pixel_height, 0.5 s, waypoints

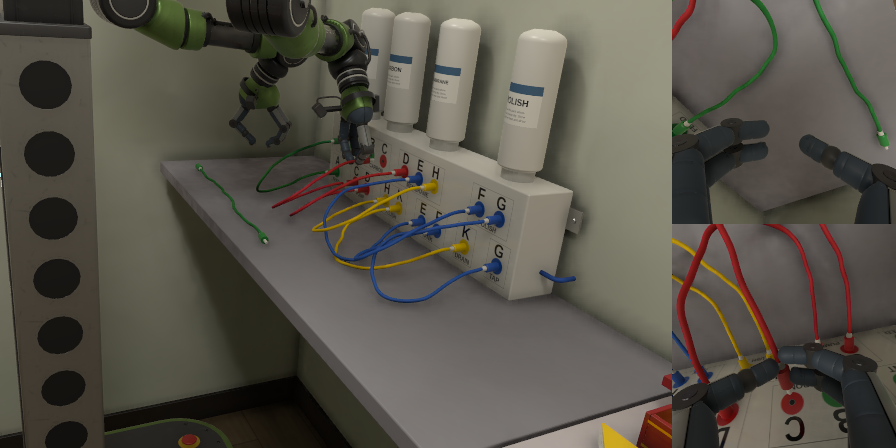R 70 320 1264, 11 99 5, -33 -1 94, 3, tips 0 -13 128, 12 4 131, -12 11 131. L -137 342 1444, 9 99 7, -97 7 23, 27, tips 0 23 130, 12 -21 130, -12 -21 131. Base. Camera 436, 3 34 94, 100 -9 0

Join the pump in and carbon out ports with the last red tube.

R362162116499501499497t500505498i500495497m500495497 L261144094500500500501t500500499i500500500m500500499 B500500500
